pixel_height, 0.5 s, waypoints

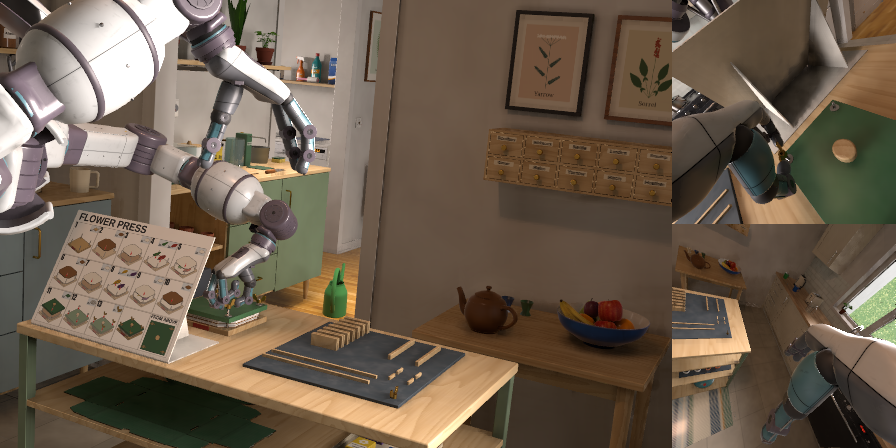R -111 155 1305, 1 100 -1, 94 -1 33, 119, tips 21 -14 152, 30 130 154, 6 130 155. L -212 622 2076, 0 100 0, 76 0 65, 15, tips 24 -33 132, 26 -82 135, 9 -55 79. Base. Camera 687, 2 18 98, 100 -8 0

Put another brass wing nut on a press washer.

R252158532t500500500i500500500m500500500 L228311057500500500485t500495499i501506498m500500500 B500500500
